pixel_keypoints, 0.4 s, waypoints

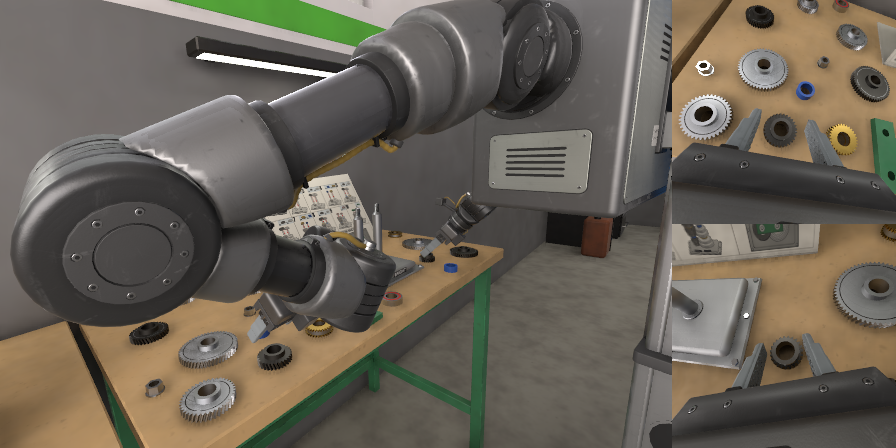R 287 81 1052, -58 65 49, 48 -22 85, 51. L -110 173 574, -49 62 61, 65 -20 73, 62. Base. Camera 358, -6 -97 -22

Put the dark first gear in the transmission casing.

R618503500587545500592535500 L465597500 B500500500
